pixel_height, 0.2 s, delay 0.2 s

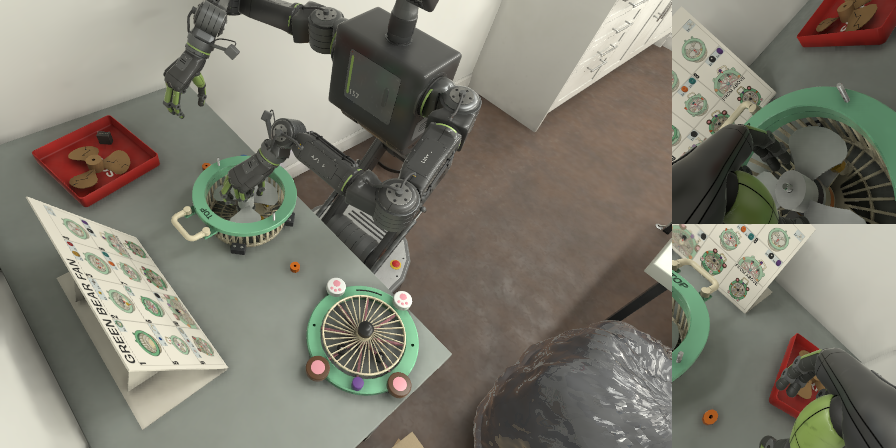R -290 767 932, 1 100 1, -68 2 -73, 50, tips 15 15 124, 23 79 125, 7 80 125, -10 40 65, -21 39 59. L -129 875 740, 0 100 0, 92 0 40, 57, tips 15 -11 124, 24 -82 125, 6 -83 125, -10 -41 63, -22 -40 57. Base. Camera 962, 9 79 60, 99 -12 0

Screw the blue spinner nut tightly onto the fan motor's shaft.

R199114170500485500486t500510499i500492500m500493499r500500500l501500499 L244187118500499500500t500500500i500499500m500499500r500500502l501500502 B500500500
